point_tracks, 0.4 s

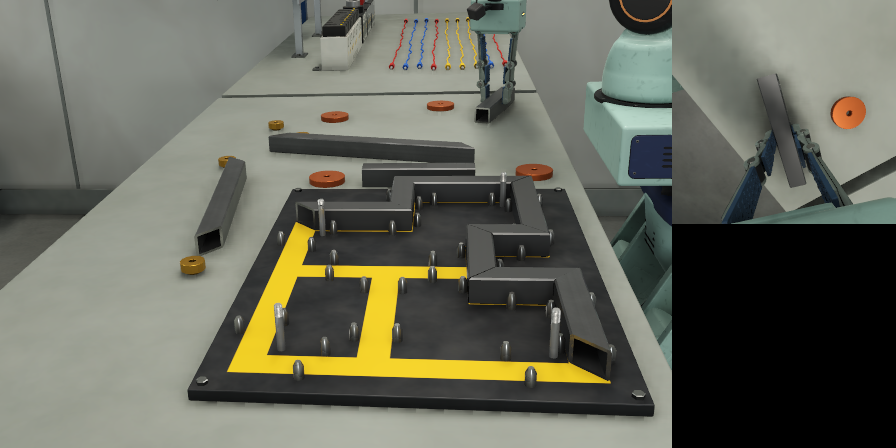R 319 -263 1596, 4 93 37, -90 -12 42, 29. Base. Camera 1251, -5 -93 -37
0: (496.8, 29.7, 1.552)
1: (507.2, 91.6, 1.586)
2: (482.8, 90.2, 1.607)
base: (0.000, 0.000, 0.000)

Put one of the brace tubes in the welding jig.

0: (494.8, 8.9, 1.531)
1: (498.0, 71.7, 1.572)
2: (487.8, 71.3, 1.580)
